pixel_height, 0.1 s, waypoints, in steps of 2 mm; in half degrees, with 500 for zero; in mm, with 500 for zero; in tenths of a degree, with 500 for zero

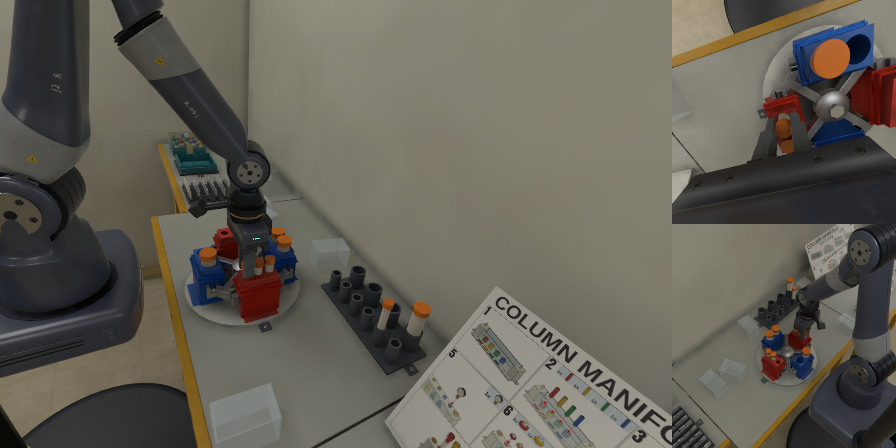R -121 436 533, 0 100 0, -51 0 86, 20. Base. Camera 1363, 7 50 86, 99 -15 0

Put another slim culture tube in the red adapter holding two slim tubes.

R246266464500500500513 B500501500
